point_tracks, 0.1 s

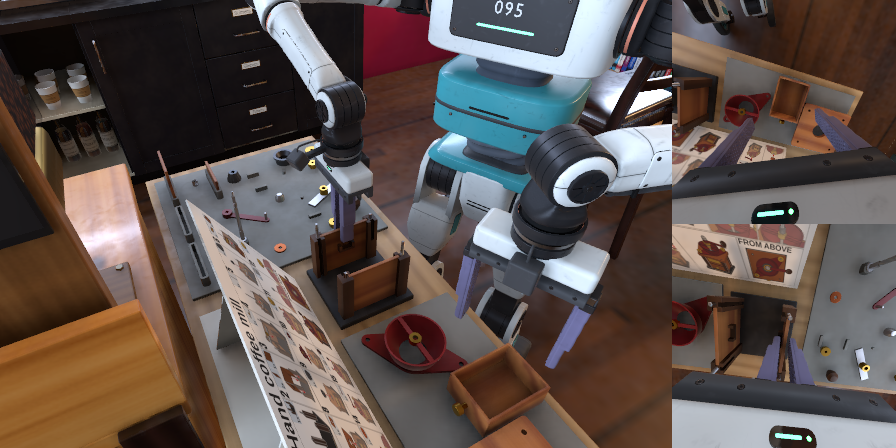R 15 13 847, 3 74 67, -45 -59 67, 16. L 224 139 584, 3 75 66, 78 40 -48, 113. Base. Camera 1455, -3 -75 -66
0: (341.6, 178.4, 0.767)
1: (347.1, 235.3, 0.834)
2: (338.4, 224.1, 0.859)
10: (529.2, 266.7, 0.504)
11: (557.2, 356.5, 0.552)
12: (459.1, 304.5, 0.616)
base: (0.000, 0.000, 0.000)

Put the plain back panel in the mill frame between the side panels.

0: (339.7, 166.3, 0.752)
1: (345.6, 225.1, 0.820)
2: (336.6, 214.1, 0.844)
10: (529.3, 266.6, 0.504)
11: (557.3, 356.5, 0.552)
12: (459.1, 304.5, 0.616)
